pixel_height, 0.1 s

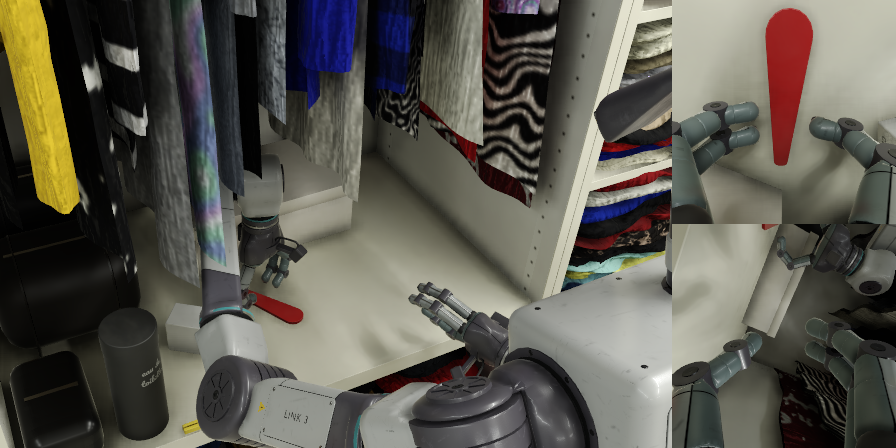R 176 821 897, -72 3 70, -34 -89 -31, 39, tips 0 -29 146, 12 27 147, -12 27 147. L -93 886 985, 0 100 0, -51 0 -86, 40, tips 0 29 130, 12 -28 131, -12 -28 131. Camera 910, 2 60 80, 100 -4 0

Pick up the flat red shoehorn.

R425303089500500500501i500500500m500500500 L261292022500500500501t500500500i500499500m500500500
